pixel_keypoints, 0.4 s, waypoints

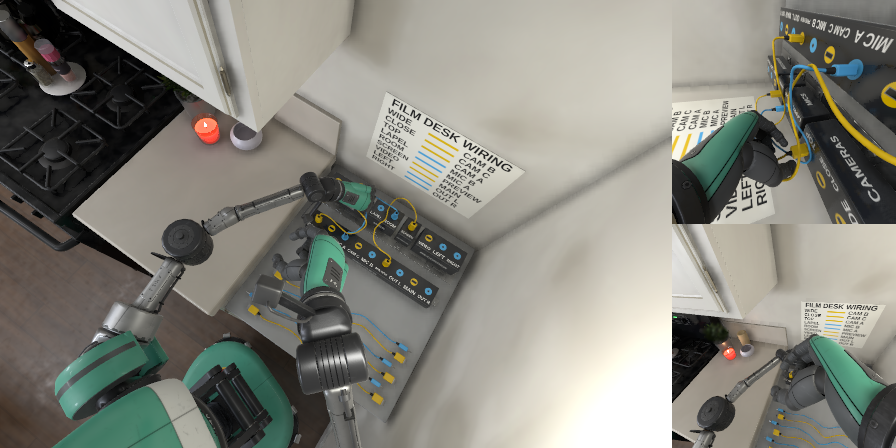R -76 38 536, -62 -10 78, 55 -77 34, 16, tips 15 25 124, 15 69 125, 6 43 74, -10 40 66, -22 39 59. L 88 -92 1036, 35 -33 88, -84 -53 13, 13, tips 15 -27 124, 15 -67 125, 6 -43 71, -10 -40 64, -22 -40 56. Base. Camera 1028, 8 -35 -93

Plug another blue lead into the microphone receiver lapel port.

R498555501443550499459520502t500500500i500500500m500500500r500500500l500500500 L515471498521449498533460497t500502500i500498500m500500503r500500502l500500503 B500500500
